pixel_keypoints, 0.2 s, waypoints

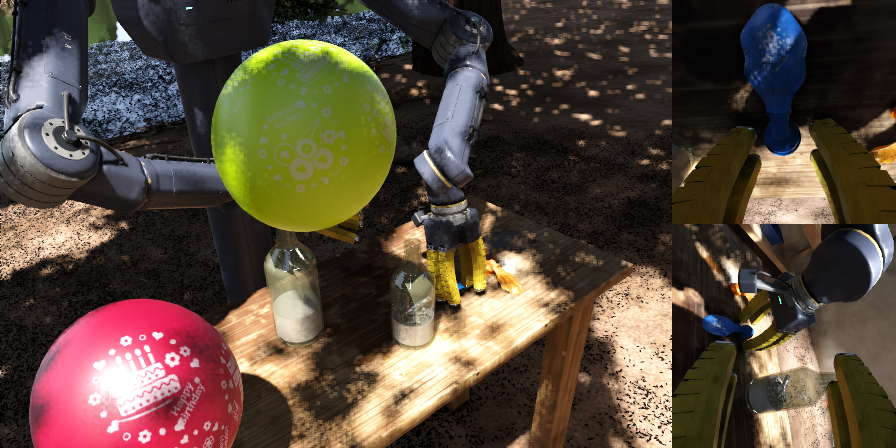R 43 -6 924, 96 27 -8, 4 -41 -91, 82. L 233 127 949, 20 94 27, 80 -31 51, 47. Camera 616, -8 -87 -49

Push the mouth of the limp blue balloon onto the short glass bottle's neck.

R460467500521509497525476503 L615510500628596489618605511
